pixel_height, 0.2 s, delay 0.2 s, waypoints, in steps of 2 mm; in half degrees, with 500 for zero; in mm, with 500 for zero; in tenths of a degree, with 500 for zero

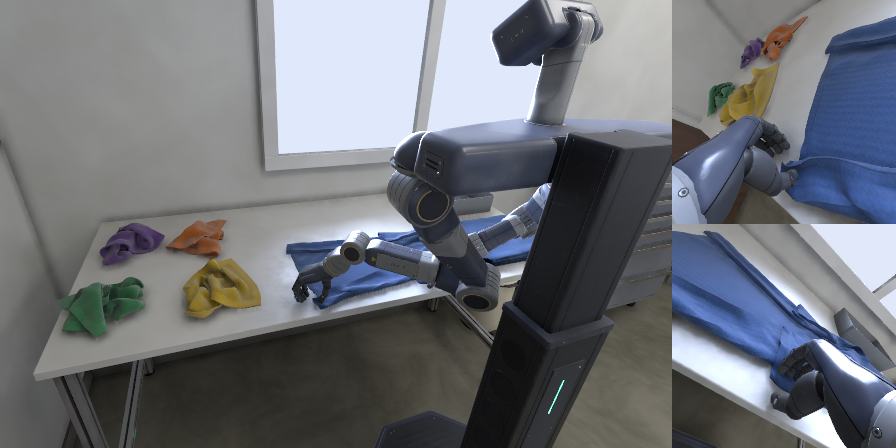R 308 673 948, -4 99 11, -33 -12 93, 30, tips 15 24 124, 21 69 126, 4 70 125, -12 70 121, -27 72 109. L -39 672 849, -3 100 1, 93 3 -37, 32, tips 15 -23 124, 21 -70 126, 4 -71 125, -12 -71 122, -28 -73 109. Base. Camera 1491, 2 46 89, 100 -4 0

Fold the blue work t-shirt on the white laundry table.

R425280407500500500499t500500500i500500499m500500500r500500500l500500500 L312296407500501500501t501500500i500500500r500499500l500499500 B500500500
